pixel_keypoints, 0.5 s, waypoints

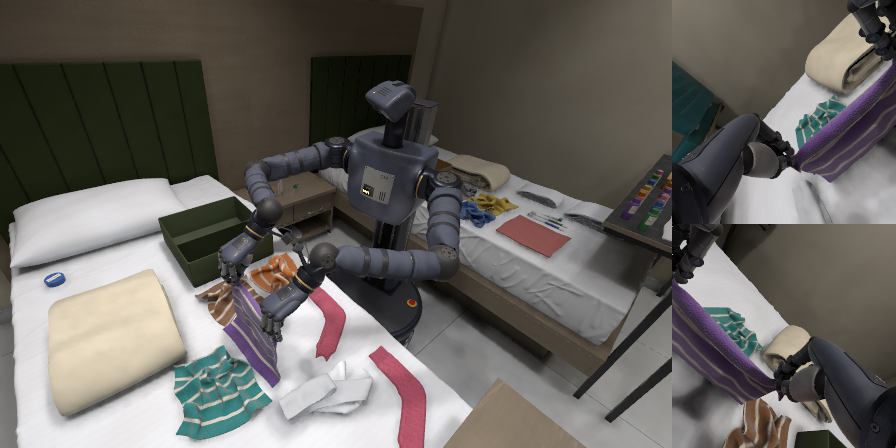R -289 159 902, -25 83 50, -62 26 -74, 0, tips 15 39 125, 22 53 127, 7 53 126, -12 47 122, -28 49 110. L -152 259 771, -16 90 40, 84 -9 54, 0, tips 16 -39 125, 22 -51 126, 4 -48 126, -13 -47 122, -27 -49 110. Base. Camera 1437, 7 -83 -56

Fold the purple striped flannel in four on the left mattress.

R416539542416582545410587546t506544474i496473487m498487493r500500500l500500500 L453601551455654552449657553t505457475i496525487m501512493r500500500l500500500 B500500500
